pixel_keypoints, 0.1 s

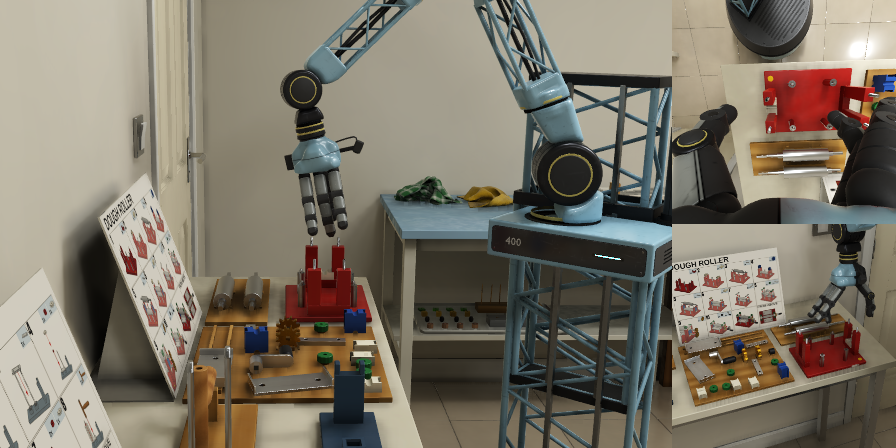R -11 -11 1805, 22 96 20, -3 21 -98, 126, tips 0 -77 176, 30 121 160, 0 72 178, -30 122 159. Base. Camera 1404, 2 -98 -21

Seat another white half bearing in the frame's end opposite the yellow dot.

R485410481502486475490504482t500506499i500504496m500490500r500503497 B500500500
